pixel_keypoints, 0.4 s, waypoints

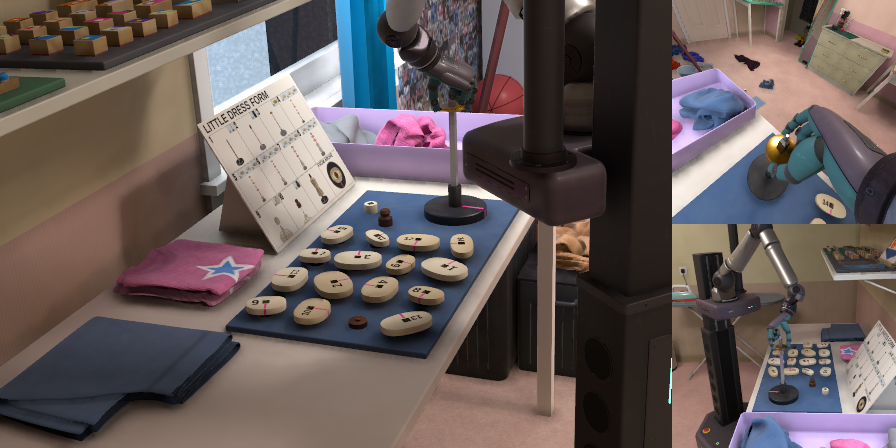R 237 -242 1981, 5 70 72, 100 -8 0, 32, tips 15 14 124, 15 76 125, 6 45 62, -10 43 56, -22 42 51. Base. Camera 783, -7 -93 -37

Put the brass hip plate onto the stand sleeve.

R619334523608403522626400522t501509499i500491499m500499501r500500500l501499501 B499500500
